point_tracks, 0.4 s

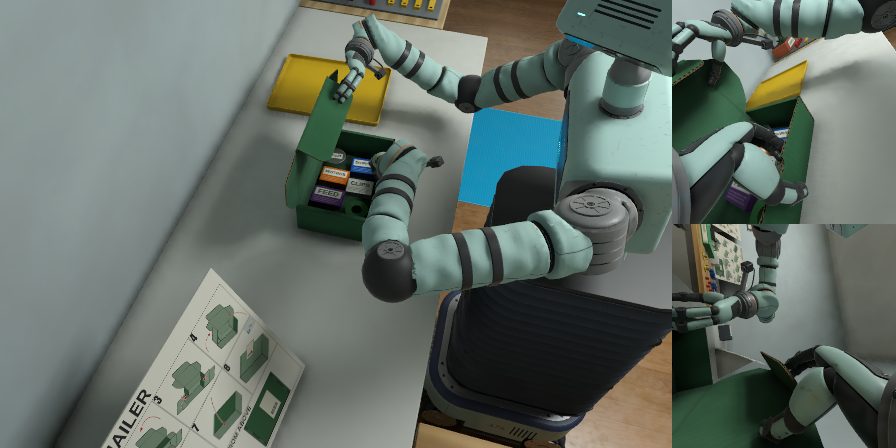R 1 -272 1214, -60 80 3, 21 19 -96, 61, tips 8 2 104, 18 77 105, 4 75 105. L 115 -95 1254, 14 52 84, 49 70 -52, 41, tips 13 -13 104, 18 -66 106, 3 -66 105. Base. Camera 1812, 1 -60 -80
0: (369.3, 52.5, 1.210)
1: (331.8, 97.6, 1.253)
2: (339.6, 96.7, 1.174)
3: (0.008, 0.002, 0.104)
4: (0.018, 0.077, 0.105)
5: (0.004, 0.075, 0.105)
10: (382.8, 146.2, 1.153)
11: (393.9, 189.6, 1.238)
12: (379.3, 171.7, 1.270)
13: (0.013, -0.013, 0.104)
14: (0.018, -0.066, 0.106)
15: (0.003, -0.066, 0.105)
base: (0.000, 0.000, 0.000)

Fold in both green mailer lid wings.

0: (365.4, 56.8, 1.218)
1: (330.1, 102.0, 1.264)
2: (335.4, 102.2, 1.190)
3: (0.012, 0.006, 0.105)
4: (0.019, 0.070, 0.106)
10: (382.8, 146.3, 1.153)
11: (393.8, 189.7, 1.238)
12: (379.4, 171.9, 1.269)
13: (0.012, -0.013, 0.104)
14: (0.018, -0.064, 0.106)
15: (0.003, -0.065, 0.105)
